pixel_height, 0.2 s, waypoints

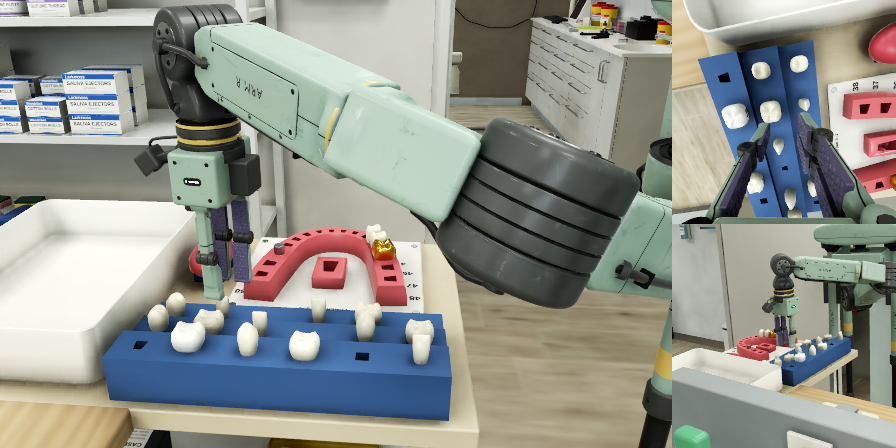R -128 307 602, 0 100 0, 29 0 96, 34. Base. Camera 402, -1 38 92, 100 1 0

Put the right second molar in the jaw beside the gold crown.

R208290082500483500500 B500500500
